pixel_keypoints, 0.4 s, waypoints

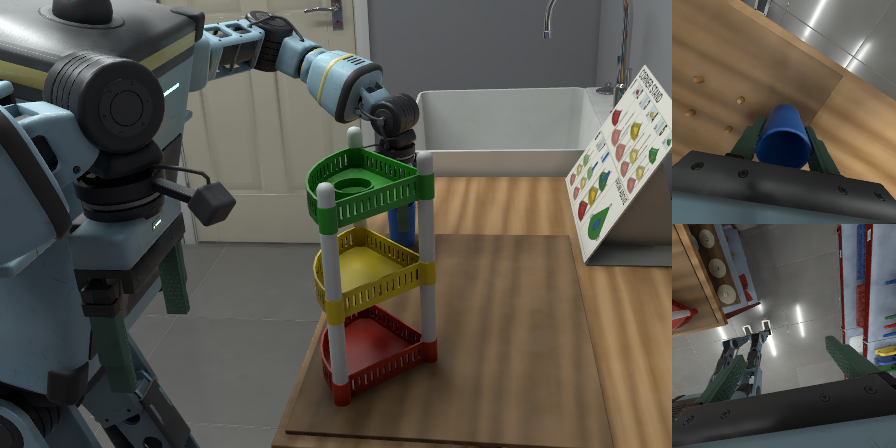R -159 97 668, 7 91 41, -18 42 -89, 110. L 126 -9 1506, 8 91 40, -8 -39 92, 53. Base. Camera 676, -7 -91 -41

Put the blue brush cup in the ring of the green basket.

L556292452556380453562396454 B500500500
